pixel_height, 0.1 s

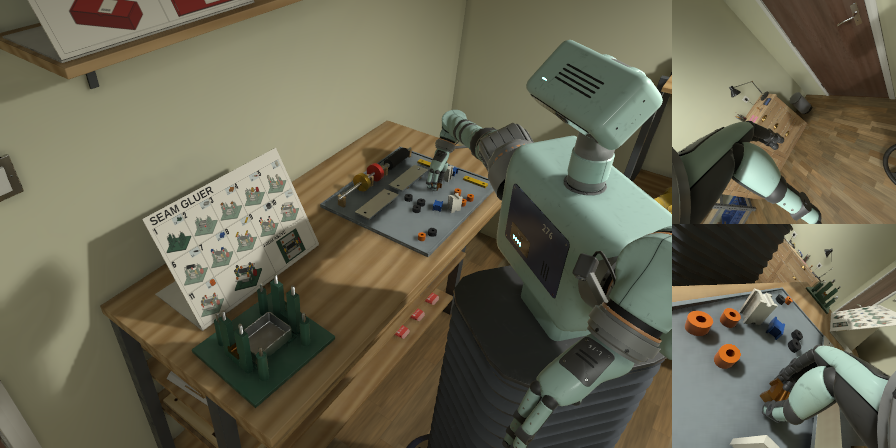R 324 971 1468, 0 100 0, -62 0 -79, 22, tips 13 18 105, 17 54 106, 3 53 105. L 222 516 328, 0 100 0, 84 0 55, 81, tips 13 10 103, 18 -89 104, 3 -90 105. Base. Camera 992, 0 61 79, 100 0 0

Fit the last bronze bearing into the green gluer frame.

R435184020500500500483t502520495i500489496m500495498 L545418476 B500500500
